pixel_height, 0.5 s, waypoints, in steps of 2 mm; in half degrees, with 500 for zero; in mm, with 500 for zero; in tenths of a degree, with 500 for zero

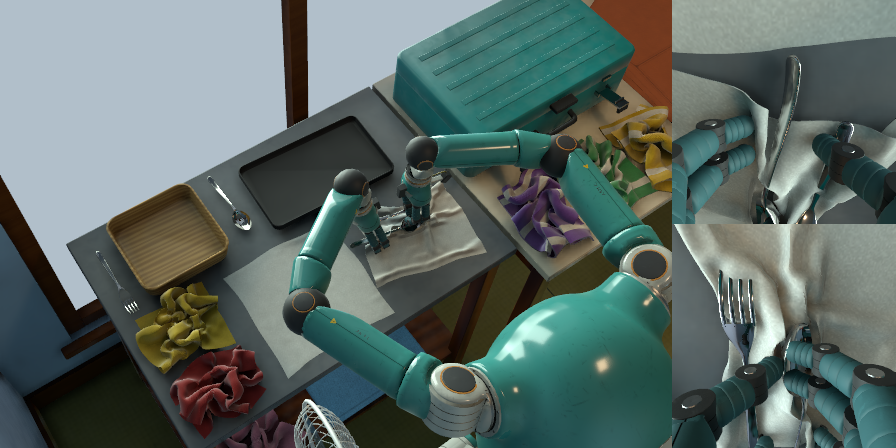R 212 1647 1041, 0 100 -2, 41 -2 -91, 0, tips 0 -9 145, 12 9 146, -12 7 147. L 122 1667 995, 25 97 7, -46 6 89, 40, tips 0 29 145, 12 -29 146, -12 -28 147. Base. Camera 2466, 2 85 52, 100 -2 0

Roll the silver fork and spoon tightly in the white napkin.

R417211409500500500500t500508497i500495498m500493497 L372236395498500499505t500506502i500500500m500500500 B500500500
